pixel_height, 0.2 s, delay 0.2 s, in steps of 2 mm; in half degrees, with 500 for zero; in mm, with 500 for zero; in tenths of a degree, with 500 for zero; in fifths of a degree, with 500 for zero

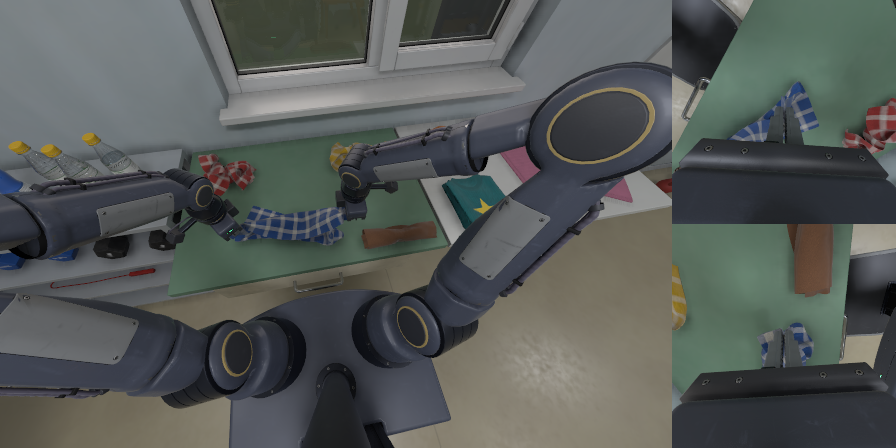R 42 556 354, -2 99 14, 14 14 -98, 3. L -287 557 296, -3 99 14, -71 -12 69, 2. Base. Head -10 60. Camera 1432, 0 87 50, 100 0 0

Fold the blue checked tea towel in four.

R351231413493499499498 L239248413493496498498 B500500500
